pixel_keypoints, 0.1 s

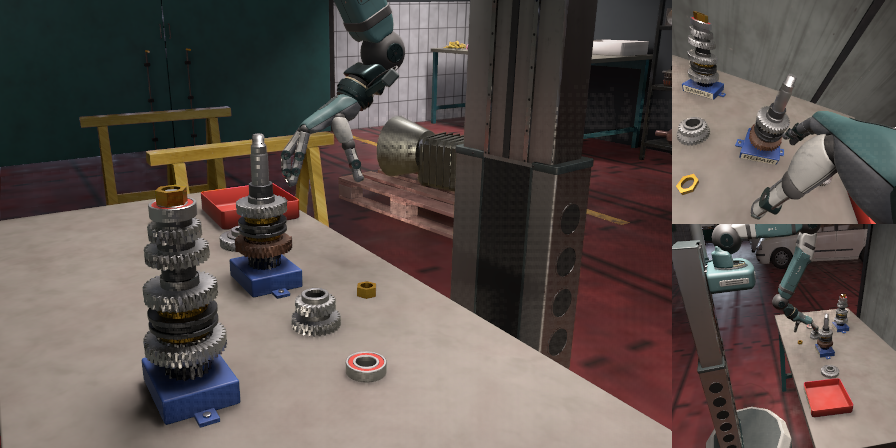R -18 -80 1077, 6 100 0, -99 6 -13, 95, tips 15 -8 124, 21 101 126, 4 102 126. Base. Camera 1201, -2 -95 -31

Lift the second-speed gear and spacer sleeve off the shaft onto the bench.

R471322509505427501440430510t500500500i500501500m500500500 B500500500
